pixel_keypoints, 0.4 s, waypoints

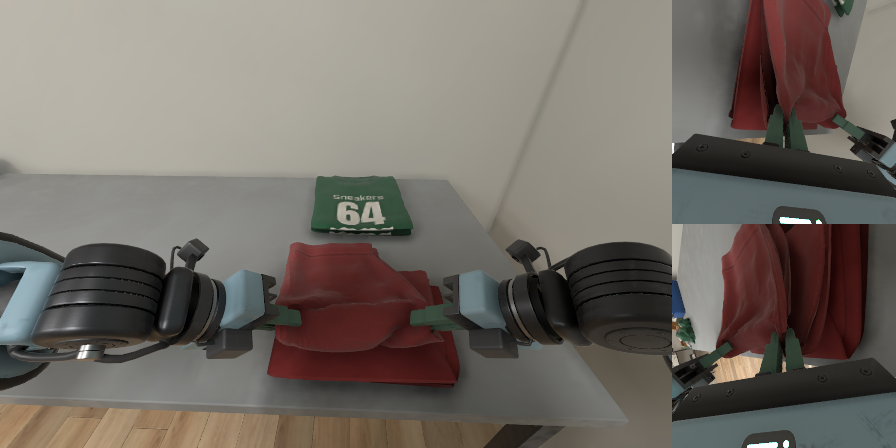R 124 137 369, -56 37 74, 79 51 35, 6. L -66 135 366, 58 36 73, 78 -51 -36, 5. Base. Head 0 34. Camera 421, 0 -83 -56

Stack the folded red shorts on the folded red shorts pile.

R673664503580675496591683491 L375664507460675494444685498 B500500500 E500500
